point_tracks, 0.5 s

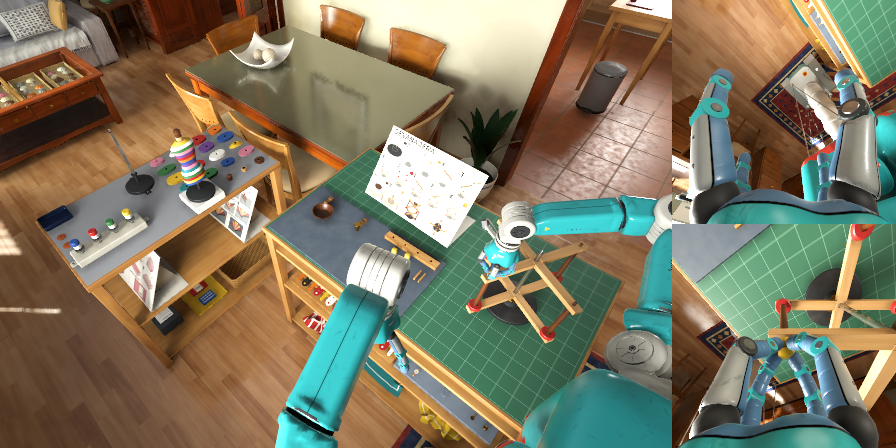R 429 129 1032, 4 64 76, 89 32 -32, 12, tips 0 -11 122, 13 0 122, 0 14 122, -12 0 122. L 61 206 667, 2 65 76, 66 -58 48, 126, tips 0 73 123, 73 0 123, 0 -73 123, -73 0 123. Base. Camera 1133, -2 -65 -76
0: (504.8, 243.8, 0.940)
1: (485.4, 268.0, 1.037)
2: (497.3, 272.2, 1.027)
3: (0.000, -0.011, 0.122)
4: (0.013, 0.000, 0.122)
5: (0.000, 0.014, 0.122)
6: (-0.012, 0.000, 0.122)
10: (373.6, 306.4, 0.576)
11: (393.4, 310.6, 0.703)
12: (342.9, 370.7, 0.632)
13: (0.000, 0.073, 0.123)
14: (0.073, 0.000, 0.123)
15: (0.000, -0.073, 0.123)
16: (-0.073, 0.000, 0.123)
base: (0.000, 0.000, 0.000)

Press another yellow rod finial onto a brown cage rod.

0: (500.7, 248.0, 0.950)
1: (485.7, 271.9, 1.046)
2: (493.2, 274.4, 1.039)
3: (0.001, 0.007, 0.111)
4: (-0.016, 0.002, 0.100)
5: (0.003, -0.016, 0.099)
6: (0.015, 0.002, 0.103)
10: (373.7, 306.3, 0.576)
11: (393.5, 310.5, 0.703)
12: (343.0, 370.5, 0.632)
base: (0.000, 0.000, 0.001)
